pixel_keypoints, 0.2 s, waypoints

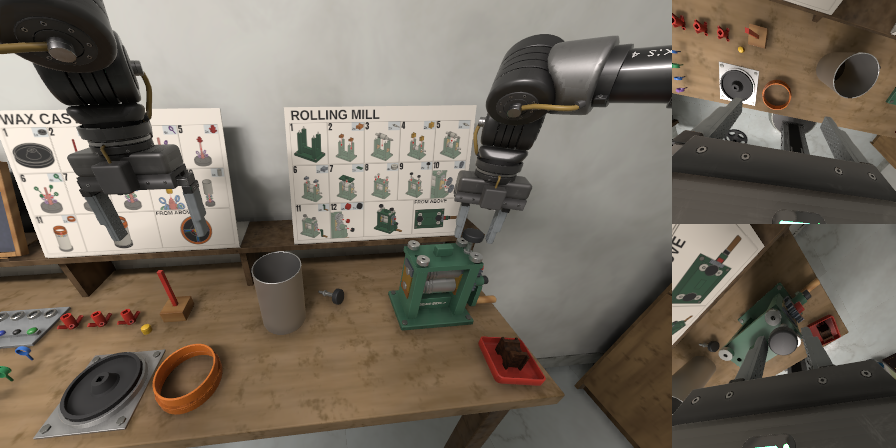R 280 19 507, 0 85 52, 94 18 -29, 48. L -268 8 381, 0 86 52, 100 -5 8, 110. Base. Camera 497, 0 -85 -52

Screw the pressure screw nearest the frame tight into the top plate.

R655429501620514477652511525 L290388500 B500500500
